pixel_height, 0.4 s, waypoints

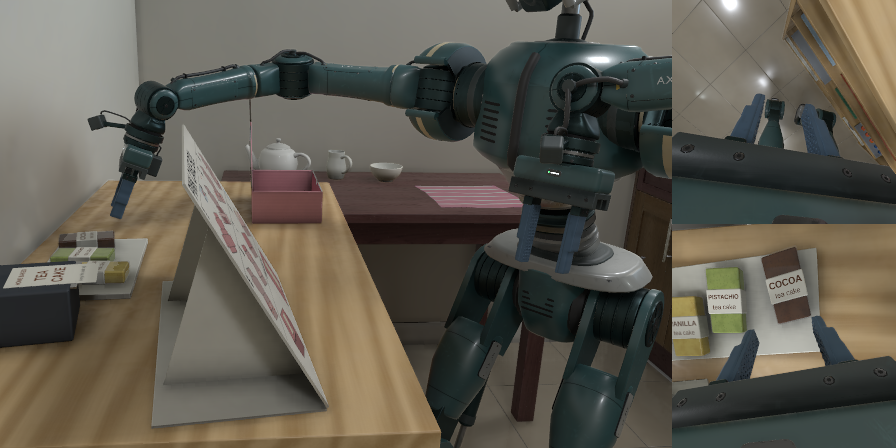R -394 315 1146, -35 93 -12, -30 0 95, 63. L 270 258 760, -15 98 -13, -70 0 72, 44. Base. Camera 405, 1 28 96, 100 -3 0

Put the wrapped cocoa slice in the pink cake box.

R100208084500496501500 L542257147 B500500500
